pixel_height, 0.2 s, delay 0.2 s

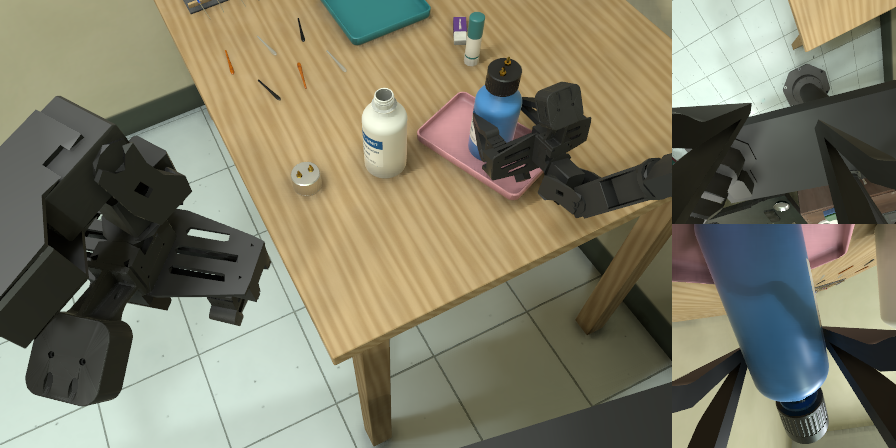R 178 682 604, -41 17 90, -91 -2 -41, 66. L -149 450 204, 3 100 -3, 97 -3 -25, 62. Camera 772, -7 85 53, 100 8 0

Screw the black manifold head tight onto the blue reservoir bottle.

R508119099500500500500 L197309322500500500500
